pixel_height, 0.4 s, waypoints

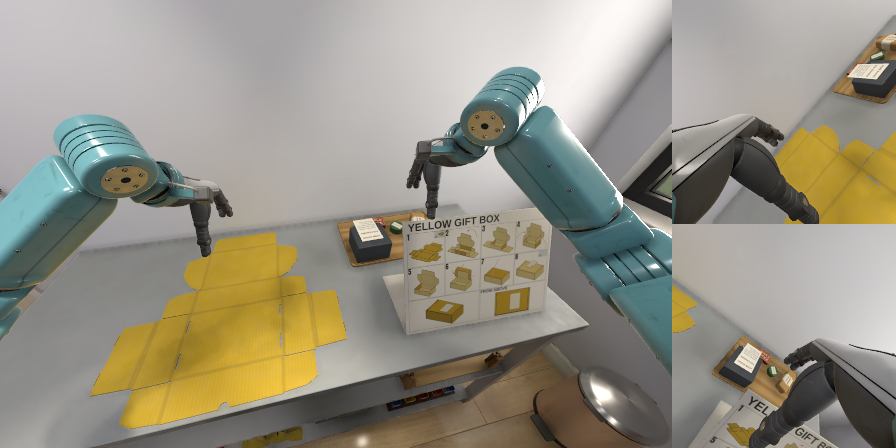R 183 261 409, 0 100 0, -5 0 100, 96, tips 15 -12 123, 21 106 124, 4 106 125. L -241 297 344, 0 100 0, 5 0 -100, 96, tips 15 12 123, 21 -106 124, 4 -106 125. Base. Camera 602, 0 64 77, 100 0 0

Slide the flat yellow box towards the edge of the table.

R421196342500500500500 L216228306500500500500 B434594550
